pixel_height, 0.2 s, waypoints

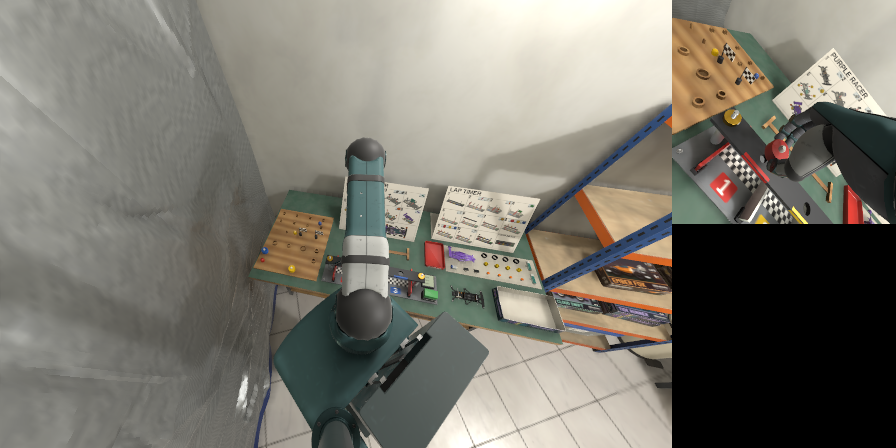R 57 896 470, 2 100 0, 3 0 100, 26, tips 15 26 124, 24 68 125, 6 66 125. Base. Camera 1053, 0 81 59, 100 0 0

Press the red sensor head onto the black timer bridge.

R348257156500500500485t501520495i498489497m500491497 B500500500
